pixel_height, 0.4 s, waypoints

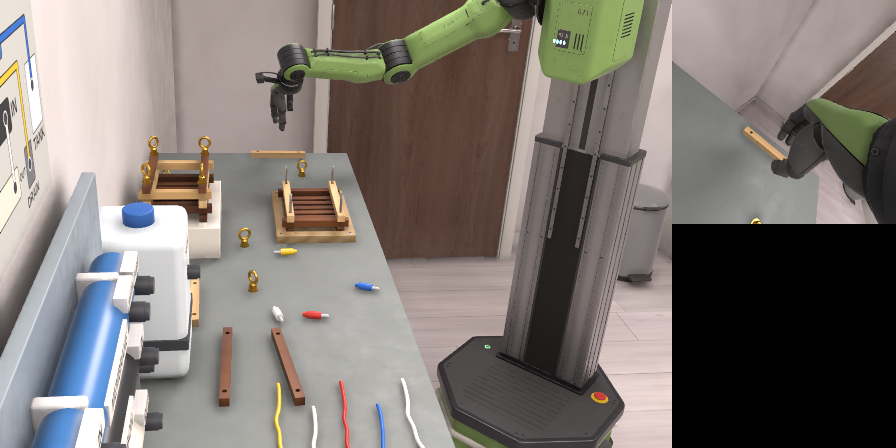R -116 661 1973, 1 100 7, -23 -7 97, 33, tips 15 23 124, 24 70 125, 6 71 125, -10 40 66. Base. Camera 784, 2 43 90, 100 -5 0

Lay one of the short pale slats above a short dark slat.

R278122120500501500500t500500500i500500500m500500500r500500500 B559496426
